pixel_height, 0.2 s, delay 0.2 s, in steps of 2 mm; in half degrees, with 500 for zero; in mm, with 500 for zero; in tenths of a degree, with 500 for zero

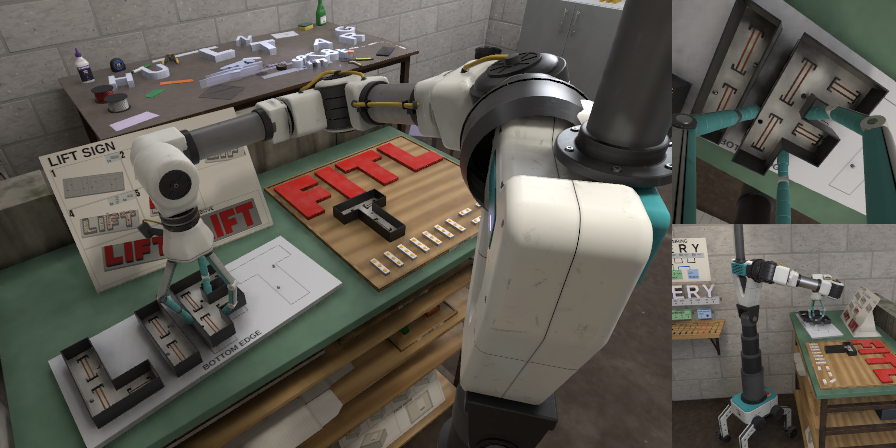R -261 634 585, 1 100 0, 73 -1 68, 57, tips 0 -39 199, 29 16 199, -29 15 199. Base. Camera 1549, -2 60 80, 100 3 0

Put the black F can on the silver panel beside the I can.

R209311451500500501485t500527495i482478493m515481495 B500500500
